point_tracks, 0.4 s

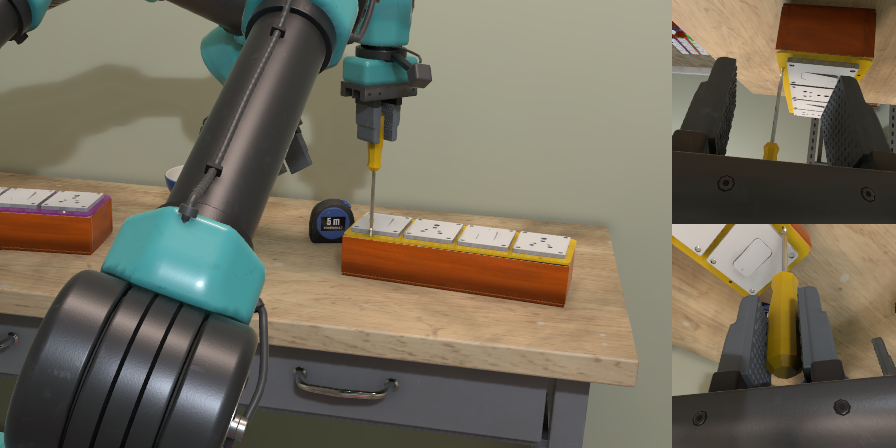R 57 -128 1342, -4 95 31, -78 16 -60, 20. L -73 -86 1428, 40 91 -3, 53 -21 83, 57. Camera 506, 3 -95 -31
0: (380.5, 43.4, 1.305)
1: (387.1, 129.1, 1.354)
2: (365.0, 132.2, 1.330)
10: (252.8, 90.6, 1.431)
11: (299.8, 160.7, 1.459)
12: (270.3, 168.8, 1.396)

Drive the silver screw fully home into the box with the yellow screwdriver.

0: (378.5, 45.6, 1.306)
1: (381.7, 133.2, 1.342)
2: (367.4, 132.2, 1.344)
10: (252.8, 90.6, 1.431)
11: (299.7, 160.7, 1.459)
12: (270.2, 168.8, 1.396)
